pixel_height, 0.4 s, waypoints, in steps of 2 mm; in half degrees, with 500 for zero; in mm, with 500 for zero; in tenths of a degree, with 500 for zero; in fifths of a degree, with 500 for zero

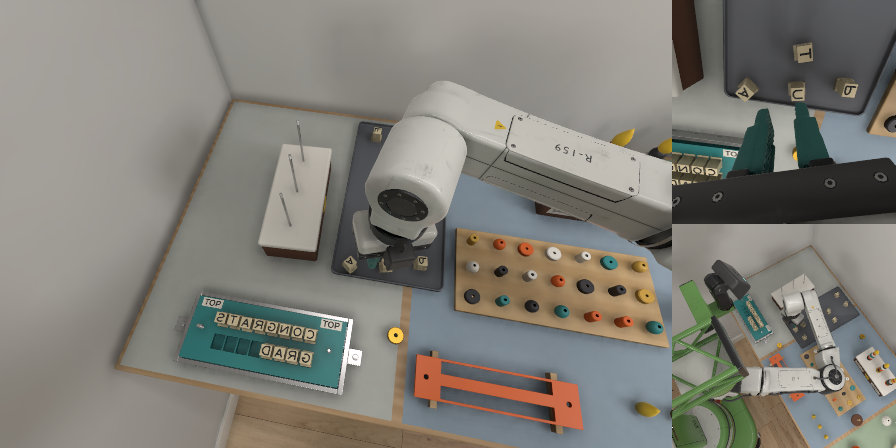R 72 464 168, 0 100 1, 99 0 17, 24. Base. Head 11 64. Camera 1351, 0 90 43, 100 0 0

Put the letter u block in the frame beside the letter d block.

R389255429498514499500 E501500
